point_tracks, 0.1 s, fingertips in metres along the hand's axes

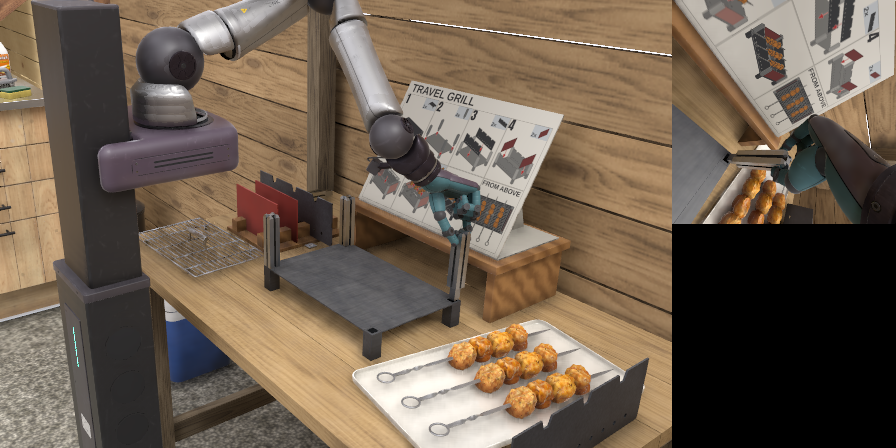R 233 22 1313, 27 96 3, 79 -24 57, 11, tips 15 26 124, 16 59 126, 7 45 63, -10 43 56, -22 42 51. Base. Camera 686, 2 -93 -37
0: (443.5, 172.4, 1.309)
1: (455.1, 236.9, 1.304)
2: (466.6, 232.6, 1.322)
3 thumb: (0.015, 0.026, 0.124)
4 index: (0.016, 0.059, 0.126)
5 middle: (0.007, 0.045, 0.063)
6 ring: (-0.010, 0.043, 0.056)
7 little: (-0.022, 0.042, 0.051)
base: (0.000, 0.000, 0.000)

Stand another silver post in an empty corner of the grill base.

0: (442.5, 171.8, 1.310)
1: (456.2, 235.4, 1.308)
2: (463.6, 232.7, 1.320)
3 thumb: (0.016, 0.040, 0.121)
4 index: (0.018, 0.045, 0.121)
6 ring: (-0.010, 0.042, 0.056)
7 little: (-0.021, 0.041, 0.051)
